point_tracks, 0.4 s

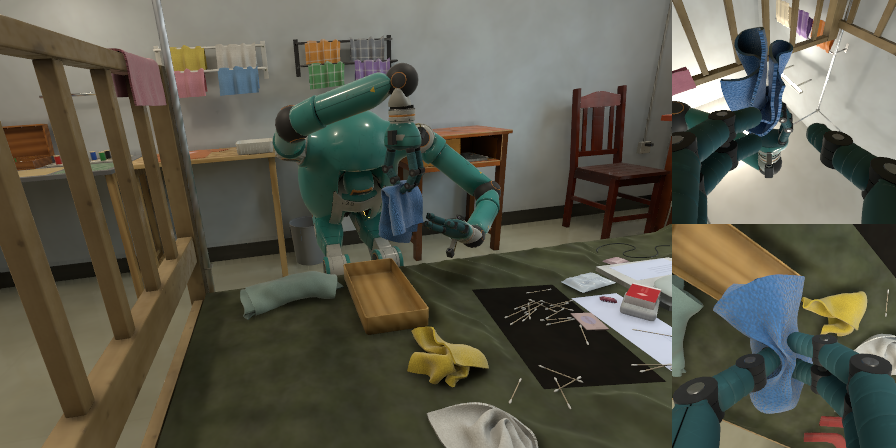R 157 -90 896, 6 95 31, 71 17 -68, 3, tips 0 -10 145, 12 10 146, -12 10 146. L 278 -5 1010, -64 -19 -75, 73 17 -67, 34, tips 0 26 146, 12 -25 146, -12 -25 146. Base. Camera 597, -6 -94 -32
0: (401.0, 133.4, 0.859)
1: (397.4, 184.6, 0.904)
2: (405.6, 185.7, 0.888)
3: (0.000, -0.010, 0.145)
4: (0.012, 0.010, 0.146)
5: (-0.012, 0.010, 0.146)
10: (456.9, 229.0, 1.099)
11: (448.4, 222.9, 0.992)
12: (430.1, 219.4, 1.028)
13: (0.000, 0.026, 0.146)
14: (0.012, -0.025, 0.146)
15: (-0.012, -0.025, 0.146)
base: (0.000, 0.000, 0.000)

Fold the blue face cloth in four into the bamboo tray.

0: (401.0, 133.2, 0.859)
1: (398.0, 184.6, 0.902)
2: (405.0, 185.5, 0.889)
3: (0.000, -0.006, 0.143)
4: (0.012, 0.006, 0.144)
5: (-0.012, 0.006, 0.145)
10: (455.9, 229.6, 1.101)
11: (446.1, 222.9, 0.995)
12: (428.1, 219.3, 1.033)
